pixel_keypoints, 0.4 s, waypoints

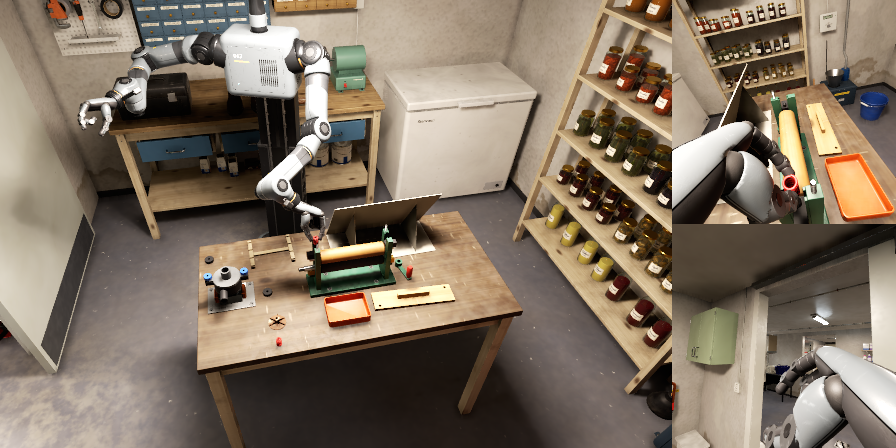R -795 -309 1440, 0 97 -24, -69 -17 -70, 23, tips 17 19 124, 26 73 125, 6 44 75, -13 40 66. L -71 43 1515, 11 94 31, -89 23 -38, 4, tips 16 -31 123, 25 -60 125, 6 -44 65, -13 -42 58. Base. Camera 1288, 1 -75 -66

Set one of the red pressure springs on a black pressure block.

R262308500262359498252355502t500500500i500500500m500500500r500500499 L475476511476526511481525508t502494499i499507498m500500500r500501501 B500500500
